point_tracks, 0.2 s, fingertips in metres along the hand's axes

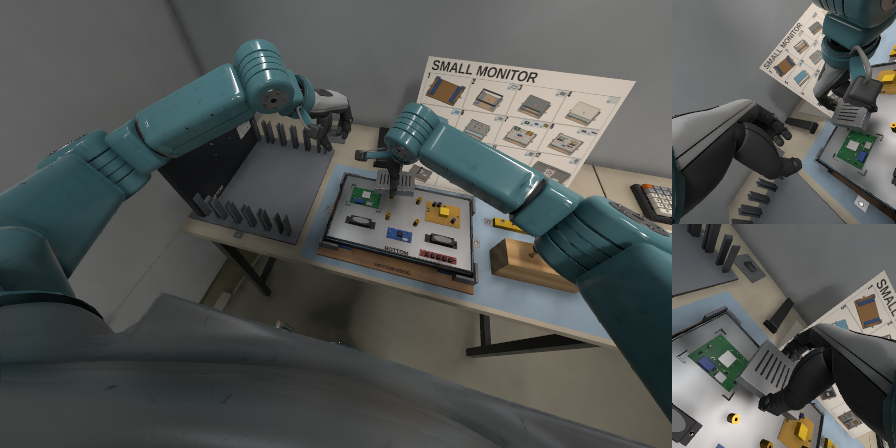R 150 -116 603, 9 60 79, 22 -79 58, 67, tips 15 3 124, 21 84 125, 4 85 125. L -1 -192 529, 11 41 91, -64 73 -25, 32, tips 15 -23 124, 22 -70 126, 4 -70 125. Base. Head 16 58. Camera 563, 0 -53 -85
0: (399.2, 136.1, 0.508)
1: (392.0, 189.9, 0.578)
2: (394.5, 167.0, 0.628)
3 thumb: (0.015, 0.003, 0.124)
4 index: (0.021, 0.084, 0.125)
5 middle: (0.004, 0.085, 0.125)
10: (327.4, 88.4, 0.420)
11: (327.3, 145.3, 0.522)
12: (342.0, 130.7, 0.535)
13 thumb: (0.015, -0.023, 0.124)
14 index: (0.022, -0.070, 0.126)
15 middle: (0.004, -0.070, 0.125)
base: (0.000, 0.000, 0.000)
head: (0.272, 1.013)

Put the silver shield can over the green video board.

0: (377.7, 148.8, 0.531)
1: (369.2, 195.1, 0.612)
2: (373.8, 175.7, 0.650)
3 thumb: (0.016, 0.020, 0.124)
4 index: (0.021, 0.074, 0.125)
5 middle: (0.004, 0.079, 0.125)
10: (327.4, 88.6, 0.420)
11: (327.3, 145.6, 0.522)
12: (342.1, 130.8, 0.536)
